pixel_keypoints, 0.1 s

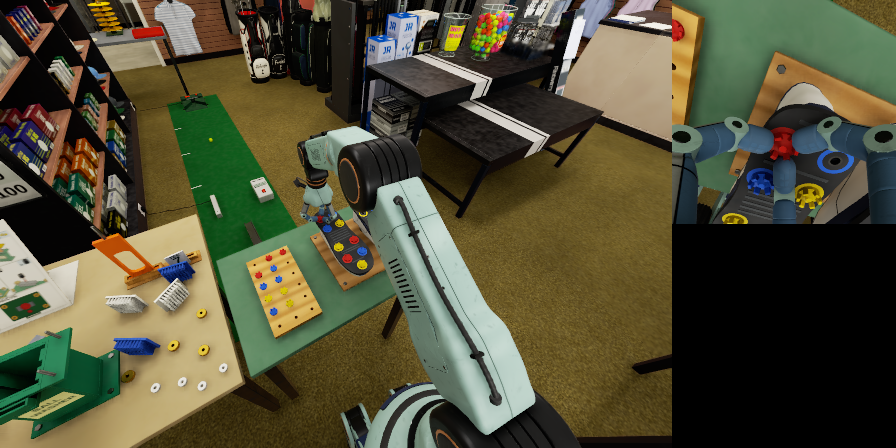R -53 -17 865, 3 71 71, 92 -30 25, 18, tips 0 -18 132, 14 7 132, -15 9 133. Base. Camera 773, 0 -66 -76

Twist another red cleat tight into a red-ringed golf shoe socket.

R481449498481489505487490492t500507494i489495491m511492491 B500500500
